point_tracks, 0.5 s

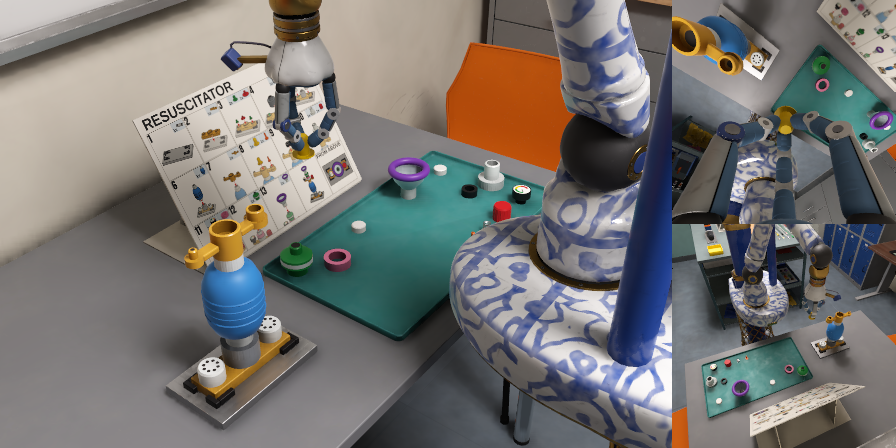R -45 -121 1106, 3 83 55, 56 -47 68, 12, tips 0 -13 146, 15 8 146, -10 6 146. Base. Camera 833, -3 -83 -55
0: (297.7, 54.3, 1.040)
1: (295.9, 140.6, 1.095)
2: (309.2, 131.6, 1.117)
3: (0.000, -0.013, 0.146)
4: (0.015, 0.008, 0.146)
5: (-0.010, 0.006, 0.146)
base: (0.000, 0.000, 0.000)

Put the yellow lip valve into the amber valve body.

0: (231.1, 81.3, 0.960)
1: (236.2, 171.3, 1.019)
2: (244.9, 164.4, 1.033)
3: (0.000, 0.002, 0.138)
4: (-0.004, -0.003, 0.134)
5: (0.010, -0.005, 0.133)
